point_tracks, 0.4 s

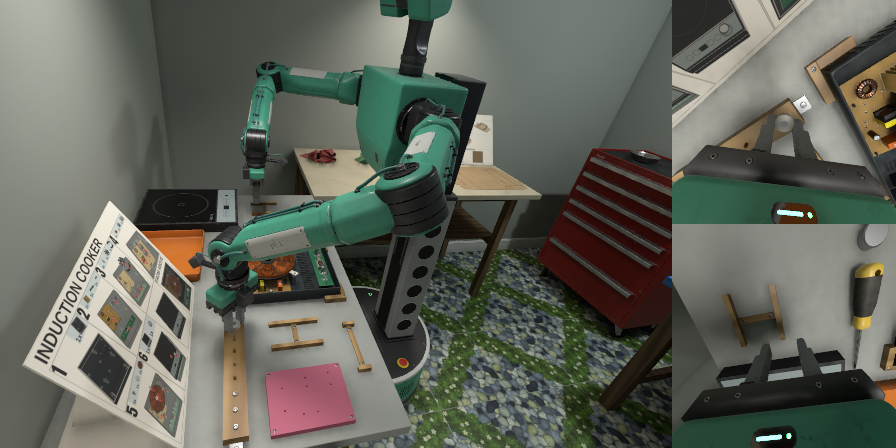R -286 -96 1256, -12 86 50, 25 52 -82, 38. L -234 226 809, -12 86 50, 50 -38 77, 26. Base. Camera 661, 12 -86 -50
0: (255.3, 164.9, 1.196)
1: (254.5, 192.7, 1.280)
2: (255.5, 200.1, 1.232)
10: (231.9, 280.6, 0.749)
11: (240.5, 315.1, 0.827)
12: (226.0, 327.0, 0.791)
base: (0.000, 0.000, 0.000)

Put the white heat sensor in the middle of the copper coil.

0: (255.2, 165.0, 1.195)
1: (254.4, 192.8, 1.280)
2: (255.4, 200.2, 1.232)
10: (232.9, 265.7, 0.738)
11: (237.5, 305.1, 0.806)
12: (231.3, 310.2, 0.790)
